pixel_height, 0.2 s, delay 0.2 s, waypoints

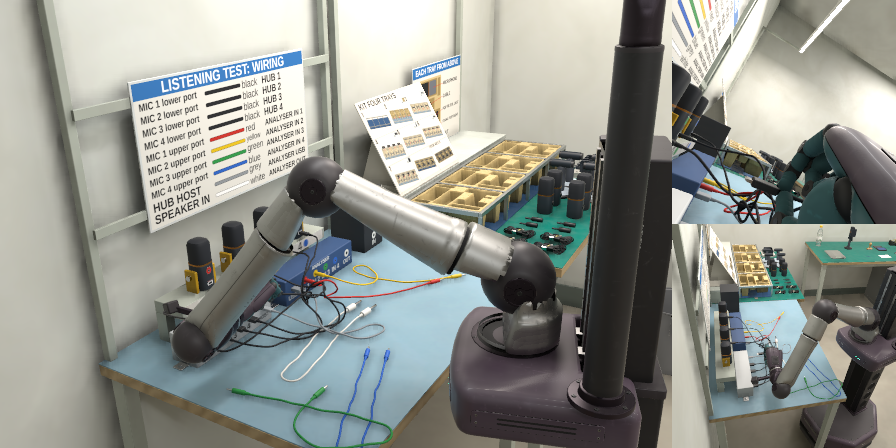R -164 606 1233, 36 54 77, 41 -83 39, 0, tips 16 38 107, 19 51 108, 6 45 64, -11 43 56, -22 42 52. Base. Camera 729, -2 35 94, 100 4 0

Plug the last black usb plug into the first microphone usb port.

R261290121500499500501t503516490i504486490m500500500r500500499l500500500 B500500500
